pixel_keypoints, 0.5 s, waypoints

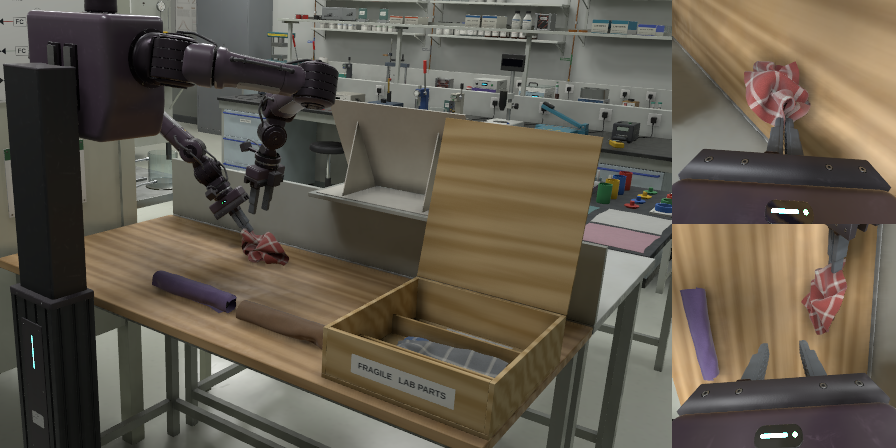R -209 -45 1944, -20 91 37, 57 -20 80, 43. L -265 16 2147, 56 82 9, -79 50 34, 2. Base. Camera 1544, 4 -96 -28

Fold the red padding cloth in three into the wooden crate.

R440420495418478501433471501 L390422487406477491409474493 B500500500
